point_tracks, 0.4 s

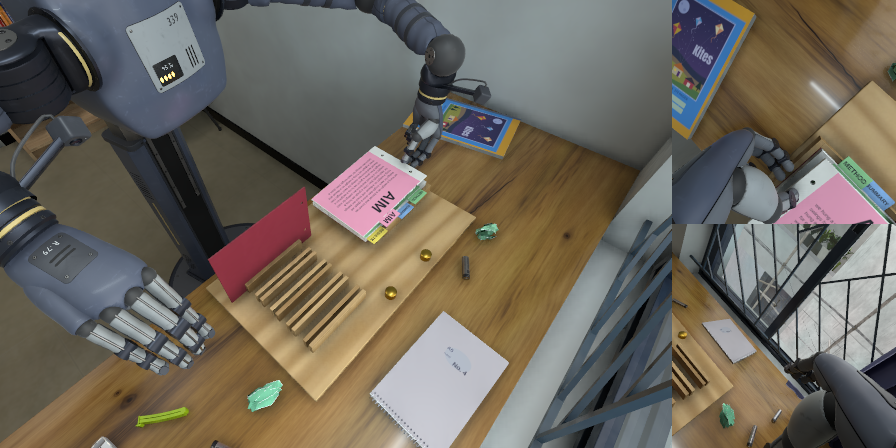R -189 100 393, 18 67 72, 89 20 -42, 96, tips 15 -12 123, 21 106 124, 4 106 125, -13 107 122, -28 104 102. L 164 -145 820, -55 79 26, -53 -9 -84, 17, tips 15 -31 124, 24 -65 124, 6 -62 125, -10 -41 64, -22 -40 56. Camera 630, -3 -62 -78
0: (84.6, 247.0, 0.306)
1: (125.4, 300.4, 0.417)
2: (199.6, 333.7, 0.369)
3: (0.015, -0.012, 0.123)
4: (0.021, 0.106, 0.124)
5: (0.004, 0.106, 0.125)
6: (-0.013, 0.107, 0.122)
7: (-0.028, 0.104, 0.102)
10: (441.2, 111.9, 0.789)
11: (404.9, 156.5, 0.805)
12: (410.9, 160.4, 0.836)
13: (0.015, -0.031, 0.124)
14: (0.024, -0.065, 0.124)
15: (0.006, -0.062, 0.125)
16: (-0.010, -0.041, 0.064)
17: (-0.022, -0.040, 0.056)

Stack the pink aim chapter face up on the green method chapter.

0: (84.4, 247.2, 0.306)
1: (125.2, 300.6, 0.417)
2: (199.4, 333.9, 0.369)
10: (433.3, 94.2, 0.748)
11: (395.7, 141.2, 0.756)
12: (404.2, 148.1, 0.783)
13: (0.015, -0.032, 0.124)
14: (0.024, -0.063, 0.125)
15: (0.006, -0.063, 0.125)
16: (-0.010, -0.041, 0.065)
17: (-0.022, -0.040, 0.058)
